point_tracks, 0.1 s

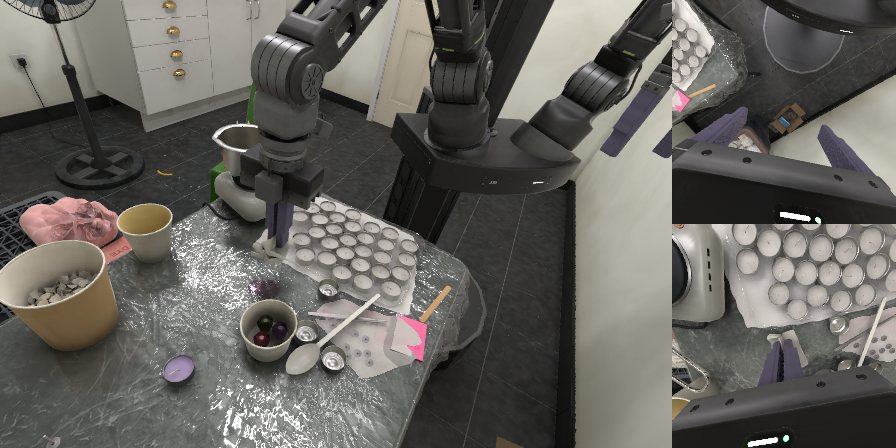R -96 21 549, -16 75 64, 90 37 -22, 4. L 487 -122 530, -15 75 64, 96 -4 28, 110. Camera 460, 15 -75 -64
0: (281.0, 174.3, 0.472)
1: (270.9, 233.0, 0.552)
2: (283.6, 238.6, 0.546)
10: (703.9, 67.8, 0.454)
11: (666.5, 147.5, 0.549)
12: (609.4, 145.8, 0.512)

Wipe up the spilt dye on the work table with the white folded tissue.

0: (270.9, 200.6, 0.472)
1: (263.3, 256.1, 0.551)
2: (273.9, 260.5, 0.547)
10: (703.7, 67.8, 0.454)
11: (666.3, 147.5, 0.549)
12: (609.3, 145.7, 0.512)
